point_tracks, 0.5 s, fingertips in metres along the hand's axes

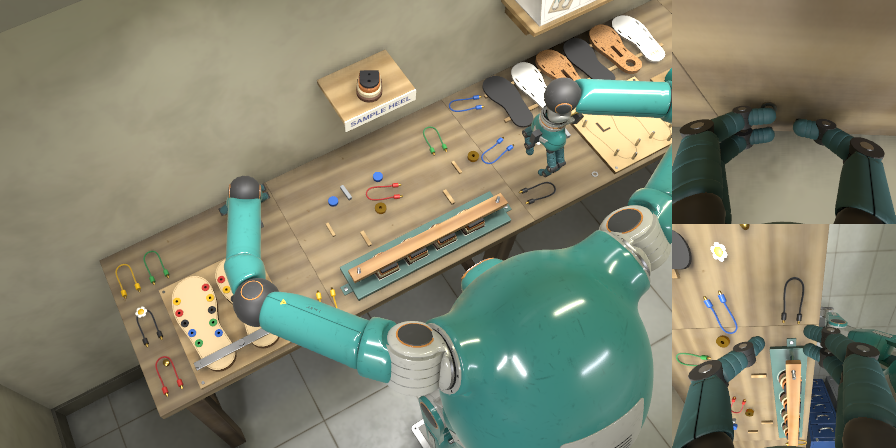R 475 -152 1557, 6 47 88, 48 76 -44, 43, tips 0 -30 146, 12 29 147, -12 29 147. L -237 -53 1705, -15 8 99, -89 43 -17, 17, tips 0 18 129, 12 -16 129, -12 -17 131. Base. Camera 1475, -6 -47 -88
0: (548.8, 128.0, 1.451)
1: (529.2, 148.8, 1.570)
2: (545.6, 168.0, 1.543)
3 thumb: (0.000, -0.030, 0.146)
4 index: (0.012, 0.029, 0.147)
5 middle: (-0.012, 0.029, 0.147)
10: (243.3, 196.8, 1.587)
11: (236.3, 205.4, 1.702)
12: (249.4, 199.3, 1.708)
13 thumb: (0.000, 0.018, 0.129)
14 index: (0.012, -0.016, 0.129)
15 middle: (-0.012, -0.017, 0.131)
base: (0.000, 0.000, 0.000)

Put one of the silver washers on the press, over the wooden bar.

0: (548.7, 128.0, 1.451)
1: (529.2, 148.7, 1.570)
2: (545.5, 168.0, 1.543)
4 index: (0.012, 0.030, 0.147)
5 middle: (-0.012, 0.029, 0.146)
10: (245.7, 211.3, 1.570)
11: (238.2, 219.3, 1.685)
12: (251.9, 212.8, 1.691)
14 index: (0.012, -0.019, 0.132)
